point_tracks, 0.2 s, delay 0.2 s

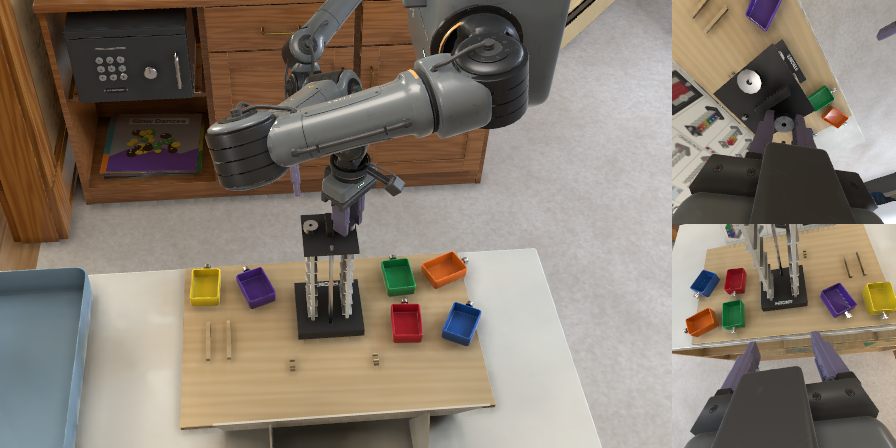R -38 -73 1874, 10 99 2, -99 10 -12, 74. L 22 -4 1659, -2 70 72, 65 -54 54, 28. Base. Camera 1449, 1 -70 -72
0: (310.6, 129.4, 1.871)
1: (339.2, 185.4, 1.880)
2: (293.9, 189.9, 1.868)
10: (348.8, 172.0, 1.573)
11: (355.3, 213.6, 1.672)
12: (338.3, 227.9, 1.646)
base: (0.000, 0.000, 0.000)

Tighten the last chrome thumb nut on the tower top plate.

10: (348.8, 172.8, 1.575)
11: (353.7, 215.7, 1.671)
12: (340.2, 227.1, 1.650)
